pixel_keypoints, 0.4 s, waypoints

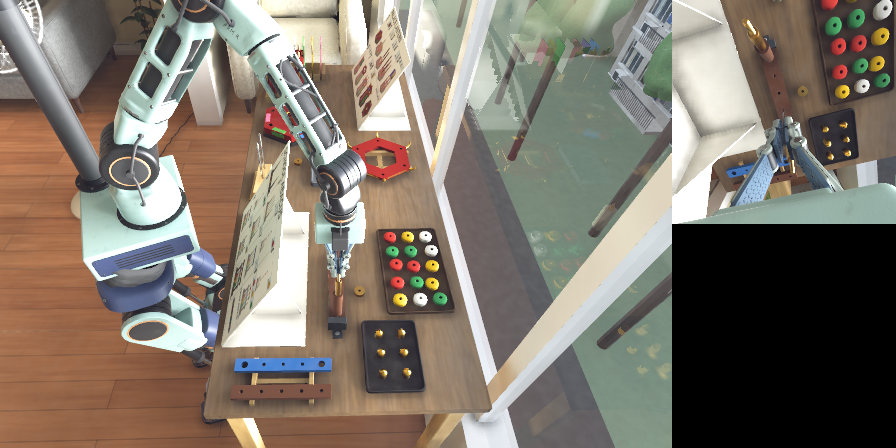R 4 98 933, -1 66 75, 100 -1 3, 5. Base. Camera 921, 2 -66 -75

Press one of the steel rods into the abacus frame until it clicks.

R502522518497572516504572516 B500500500
